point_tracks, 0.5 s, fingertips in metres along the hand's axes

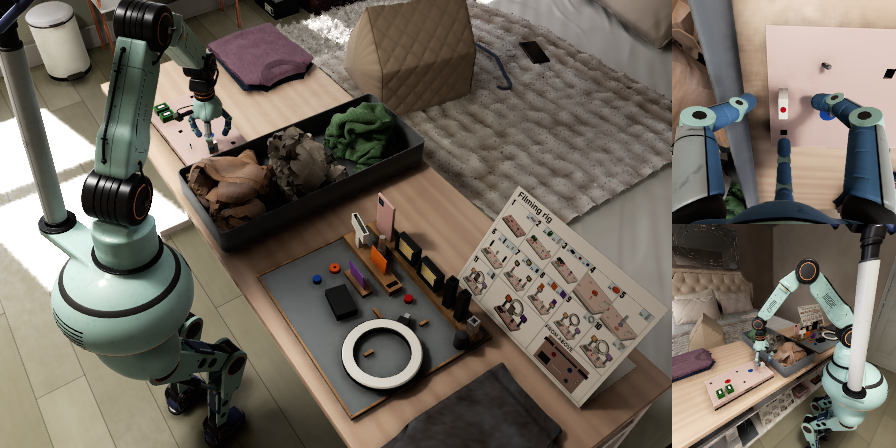R -373 -260 1876, -2 68 74, -11 -73 67, 70, tips 0 -43 147, 37 22 146, -37 22 146. Base. Camera 2098, -1 -67 -74
0: (205.2, 103.4, 1.788)
1: (210.2, 146.0, 1.846)
2: (211.0, 126.7, 1.906)
3 thumb: (0.000, -0.043, 0.147)
4 index: (0.037, 0.022, 0.146)
5 middle: (-0.037, 0.022, 0.146)
base: (0.000, 0.000, 0.000)

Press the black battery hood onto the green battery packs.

0: (206.8, 82.1, 1.683)
1: (211.1, 128.1, 1.740)
2: (213.8, 108.1, 1.802)
3 thumb: (0.000, -0.044, 0.146)
5 middle: (-0.038, 0.022, 0.146)
